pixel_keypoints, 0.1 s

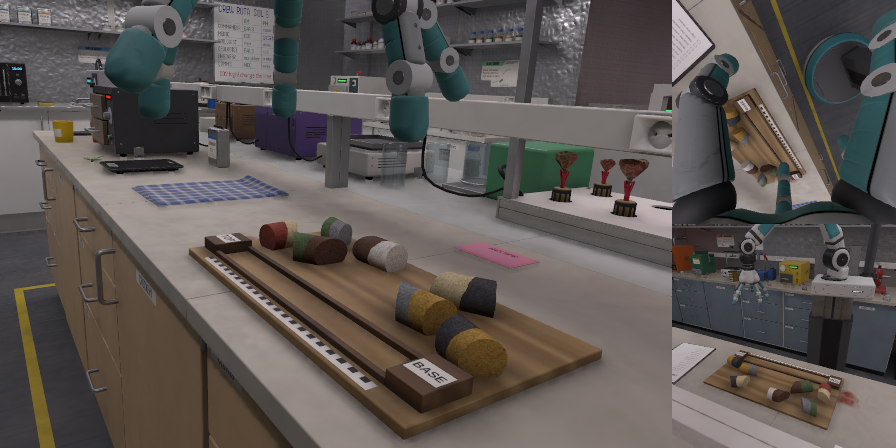R -26 -71 315, -5 97 25, -70 -21 68, 156, tips 0 -86 147, 112 -37 129, 51 70 147, -51 70 147, -112 -37 129. Camera 275, 4 -97 -25

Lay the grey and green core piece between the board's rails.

R470098637562361687389334575t500511500i500500500m494491500r506491500l500500500
